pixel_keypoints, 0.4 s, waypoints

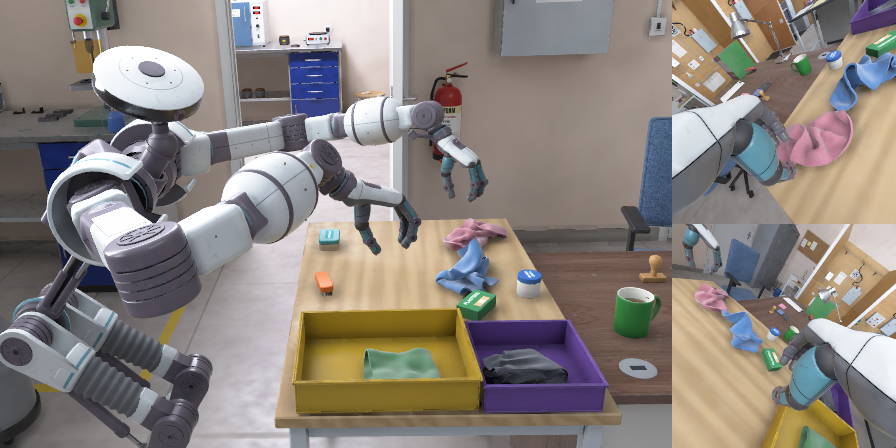R 115 38 1418, 23 88 40, 94 -31 12, 42, tips 21 27 153, 30 89 155, 6 89 154. L 367 -88 1920, 7 94 34, -82 -14 56, 41, tips 21 -27 153, 30 -88 155, 6 -88 154. Base. Camera 757, -3 -93 -37

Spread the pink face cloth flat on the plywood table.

R540450500t500500500i500500500m500500500 L632423502619481498643481510t500500500i500500500m500499500 B500500500
